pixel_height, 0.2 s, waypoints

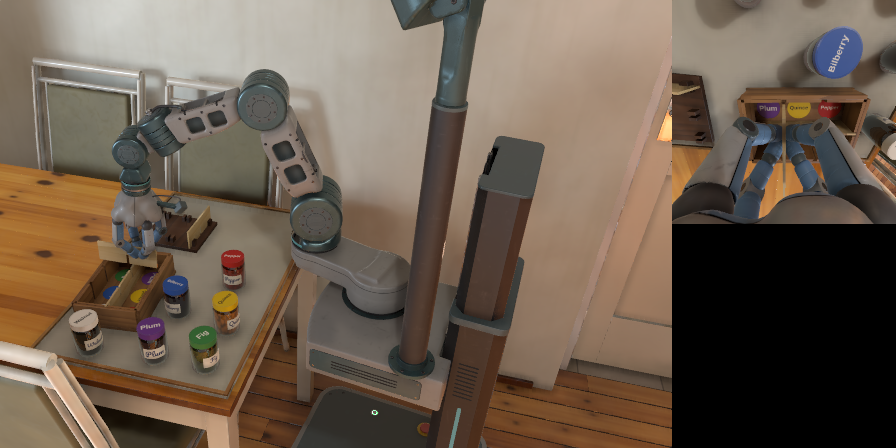R -408 827 1131, -8 100 1, -79 -5 -61, 4, tips 0 -12 155, 11 0 156, 0 11 157, -11 0 156. Base. Camera 951, 2 55 84, 100 -4 0

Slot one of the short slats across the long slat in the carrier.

R140250123500500500496t500521487i467500474m499463470r536500472 B500500500
